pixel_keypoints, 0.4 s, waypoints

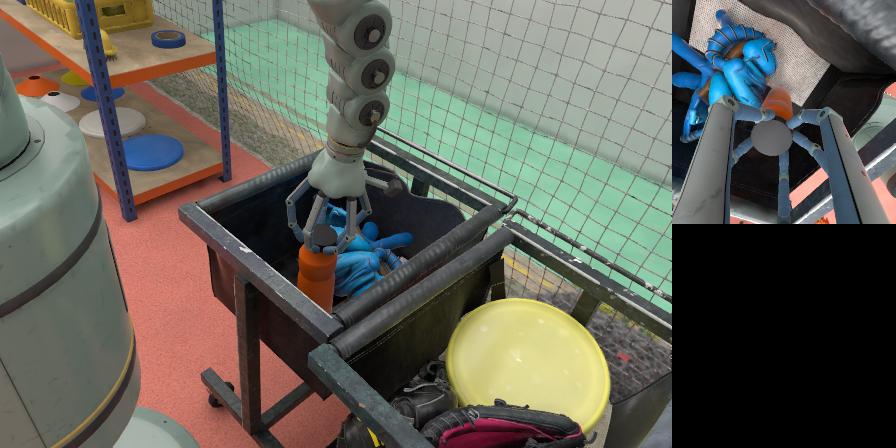R -26 35 917, -20 74 64, -92 9 -38, 43, tips 0 -33 190, 15 -5 189, 9 13 189, -20 28 190, -49 -16 191. Camera 1190, 8 -78 -62

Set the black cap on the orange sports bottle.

R489452509496530502471536511t499541483i460510479m468467475r531446467l561522474
